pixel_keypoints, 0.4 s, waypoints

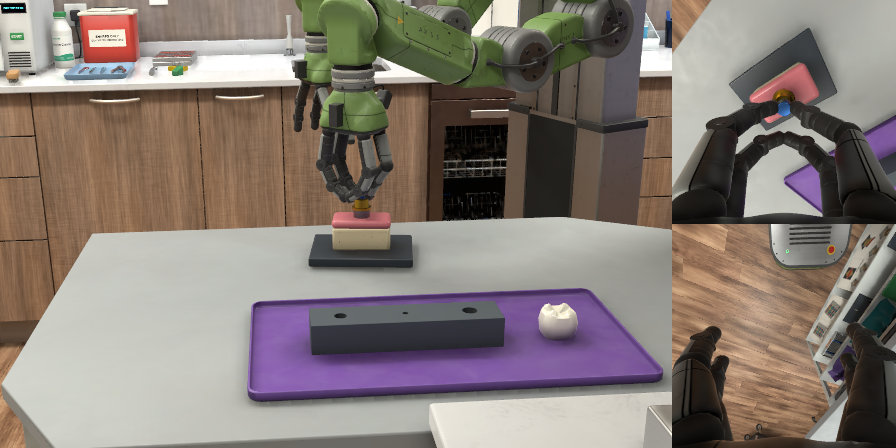R -24 -175 1638, 1 95 31, 46 27 -85, 126, tips 18 -74 147, 18 74 147, -18 74 147, -18 -74 147. L 27 -46 1255, 2 95 31, 80 17 -57, 9, tips 19 12 147, 18 -13 146, -18 -5 143, -18 6 143. Base. Camera 449, -1 -95 -31

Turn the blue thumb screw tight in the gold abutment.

R485265500470350500504371500 L511325512513449511512443512t500481491i500526487m500517491r500483491 B500500500
